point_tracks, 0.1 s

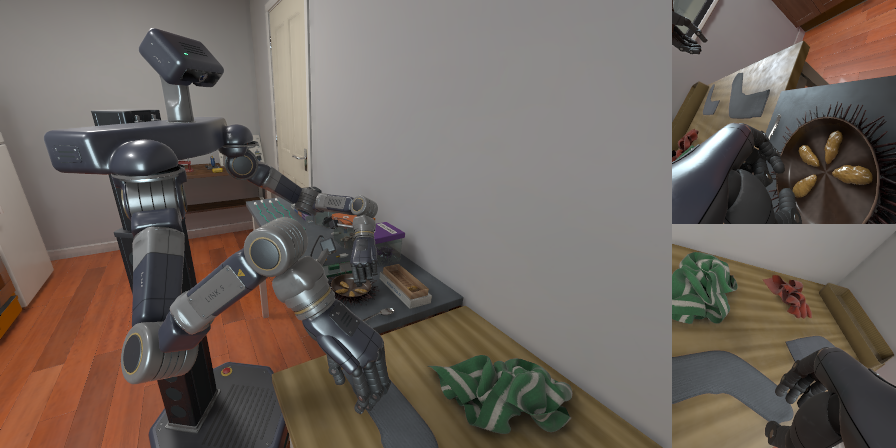R 26 236 456, -2 93 37, 91 17 -38, 28, tips 15 26 124, 21 68 125, 4 69 125, -12 69 121, -28 71 110. L 82 181 936, 17 94 30, 25 -34 91, 8, tips 17 -30 106, 18 -64 108, 6 -44 74, -10 -40 66, -21 -39 59. Base. Camera 559, 1 -93 -37
0: (356.4, 315.2, 0.412)
1: (338.0, 375.2, 0.465)
2: (367.9, 387.0, 0.447)
3: (0.015, 0.026, 0.124)
4: (0.021, 0.068, 0.125)
5: (0.004, 0.069, 0.125)
6: (-0.012, 0.069, 0.121)
7: (-0.028, 0.071, 0.110)
10: (355.9, 246.4, 0.900)
11: (362.4, 279.9, 0.949)
12: (360.8, 284.6, 0.923)
13: (0.017, -0.030, 0.106)
14: (0.018, -0.064, 0.108)
15: (0.006, -0.044, 0.074)
16: (-0.010, -0.040, 0.066)
17: (-0.021, -0.039, 0.059)
base: (0.000, 0.000, 0.000)

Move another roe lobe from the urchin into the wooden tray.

0: (356.4, 315.3, 0.412)
1: (337.9, 375.2, 0.465)
2: (368.0, 387.2, 0.447)
3: (0.015, 0.025, 0.124)
5: (0.003, 0.069, 0.126)
6: (-0.013, 0.070, 0.122)
10: (356.9, 252.2, 0.906)
11: (361.9, 285.2, 0.956)
12: (360.3, 290.1, 0.930)
13: (0.018, -0.030, 0.106)
15: (0.006, -0.044, 0.075)
